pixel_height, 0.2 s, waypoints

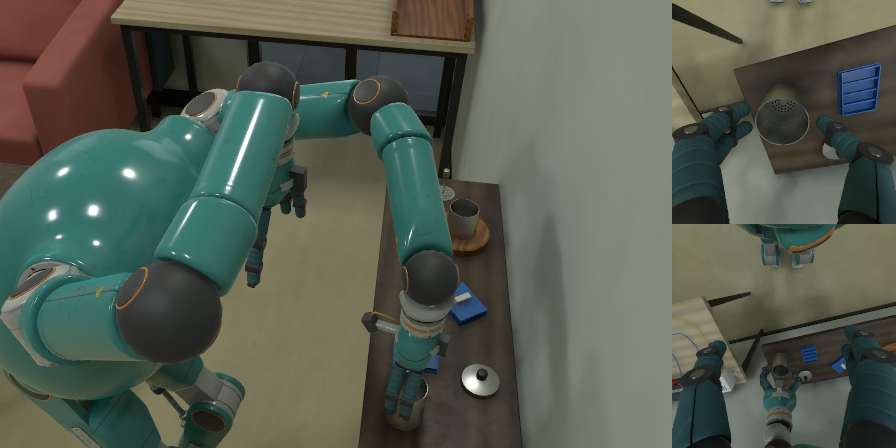R -67 653 694, 0 100 0, 31 0 95, 126, tips 0 -75 146, 12 74 147, -12 74 147. L 136 865 603, -1 100 -1, 40 1 92, 72, tips 0 45 145, 12 -44 147, -12 -44 147. Base. Camera 950, 2 67 74, 100 -3 0

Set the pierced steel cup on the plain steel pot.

R273238296 L408389073500500500481t500490500i500510500m500510500 B501499500
